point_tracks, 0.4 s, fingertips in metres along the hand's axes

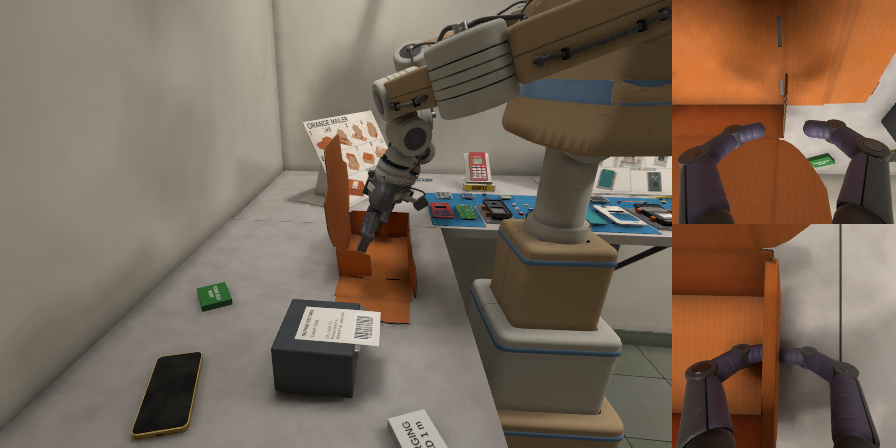R 106 10 1004, -42 82 39, 16 -36 92, 4, tips 0 -20 132, 0 1 127. L 52 38 765, -32 84 43, -13 41 -90, 37, tips 0 27 130, 0 -26 131. Base. Camera 412, -1 -93 -38
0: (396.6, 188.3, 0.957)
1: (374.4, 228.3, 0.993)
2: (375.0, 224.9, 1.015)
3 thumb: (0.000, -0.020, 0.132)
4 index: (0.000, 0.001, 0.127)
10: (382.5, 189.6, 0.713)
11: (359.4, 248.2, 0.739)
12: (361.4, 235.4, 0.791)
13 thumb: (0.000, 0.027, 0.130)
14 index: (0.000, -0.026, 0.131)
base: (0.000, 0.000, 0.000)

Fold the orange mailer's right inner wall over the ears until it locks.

0: (396.7, 188.8, 0.957)
1: (374.5, 228.5, 0.995)
2: (375.0, 225.7, 1.014)
3 thumb: (0.000, -0.010, 0.128)
4 index: (0.000, -0.020, 0.105)
10: (379.4, 207.6, 0.725)
11: (356.7, 264.6, 0.752)
12: (359.2, 250.8, 0.804)
14 index: (0.000, -0.026, 0.130)
